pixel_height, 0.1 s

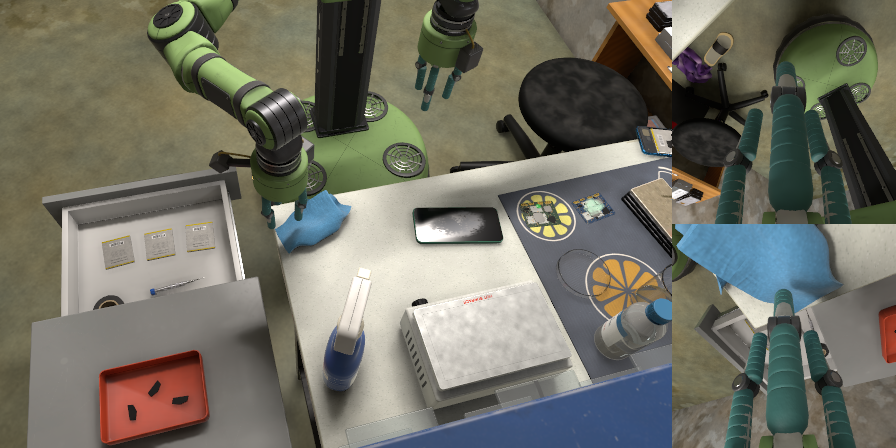R -50 744 465, 0 100 1, 37 1 -93, 41. L 203 661 669, 0 100 -1, -99 0 -13, 46. Camera 1051, 5 86 51, 100 -5 0

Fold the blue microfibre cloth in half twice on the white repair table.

R284209299500480500501 L435085393501505500500
